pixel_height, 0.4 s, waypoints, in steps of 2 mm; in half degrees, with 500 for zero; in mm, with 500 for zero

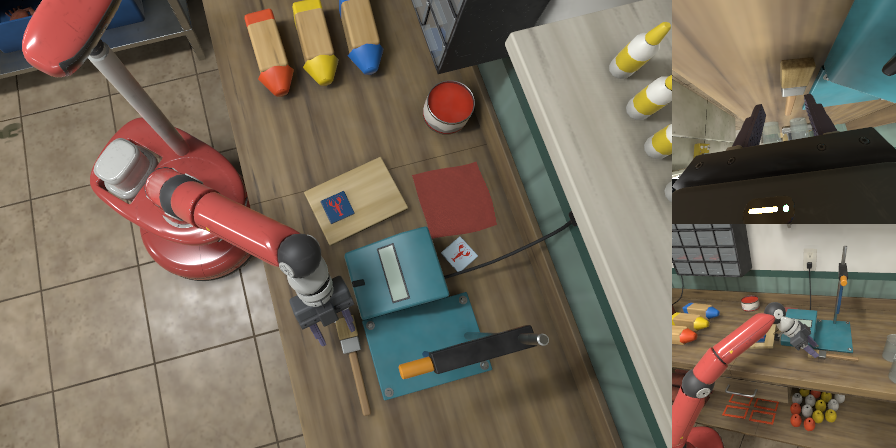R -8 950 -4, 28 76 -59, 90 0 43, 55. Camera 1866, -1 97 23, 100 1 0

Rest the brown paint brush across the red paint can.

R345337451500505500500
